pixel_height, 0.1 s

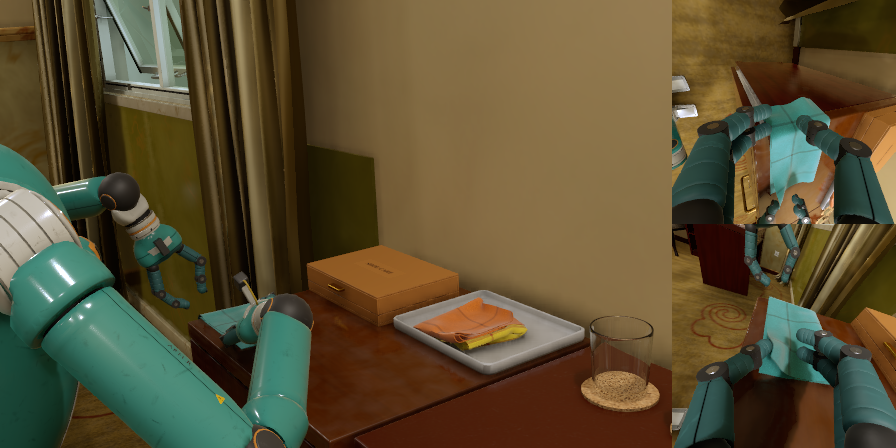R -185 479 1196, -37 34 86, 79 -36 49, 27, tips 0 -22 146, 12 21 147, -12 22 146. L -311 484 1369, 42 90 13, 76 -42 48, 27, tips 0 22 146, 12 -21 147, -12 -21 147. Base. Camera 520, -2 26 97, 100 7 0

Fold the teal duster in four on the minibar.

R245320047500500500501t500500500i500500500m500500500 L185290044500500500501t500500500i500500500m500500501 B500500500
